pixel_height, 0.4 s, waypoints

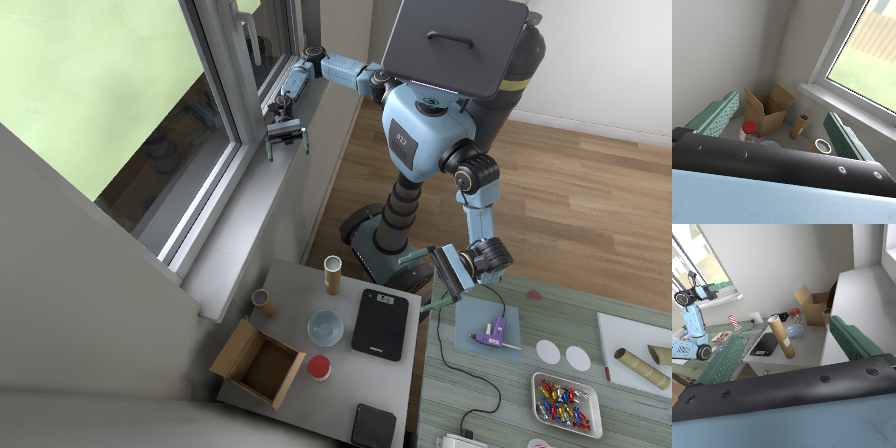R -146 733 715, 17 8 -98, -98 13 -16, 110. L 193 684 253, -94 9 -32, -32 -9 94, 110. Camera 1094, 1 85 52, 100 -1 0

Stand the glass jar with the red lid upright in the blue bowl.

R291148368501500500500 L408288393501500499500
